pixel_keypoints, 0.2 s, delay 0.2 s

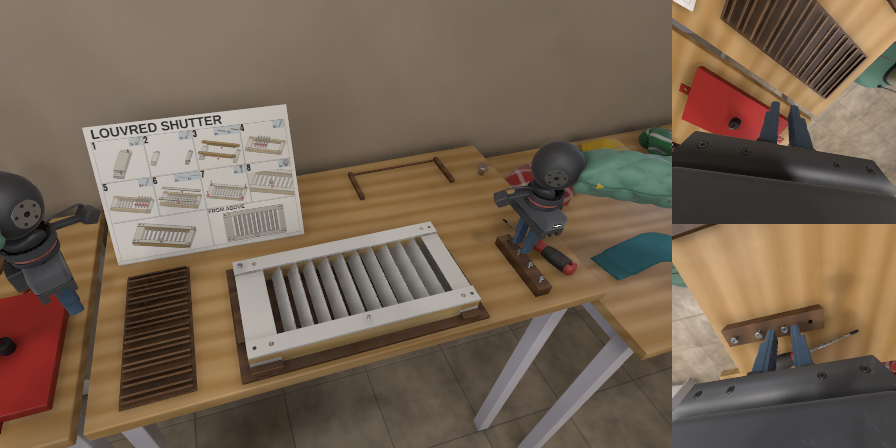R 406 42 928, 0 72 70, -28 -67 69, 20. L -425 126 688, -1 71 70, 63 54 -55, 14. Base. Camera 736, 1 -72 -70

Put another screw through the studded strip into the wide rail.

R700475515 L202541501 B500500500
